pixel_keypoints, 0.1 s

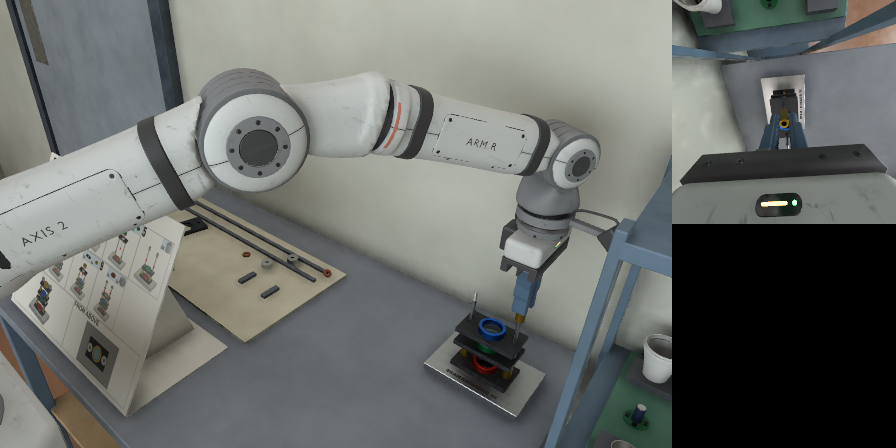R 267 110 718, 0 87 50, -67 37 -65, 13. Base. Camera 629, 0 -86 -51

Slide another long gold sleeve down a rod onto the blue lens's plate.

R702509503687613497682622509 B500500500
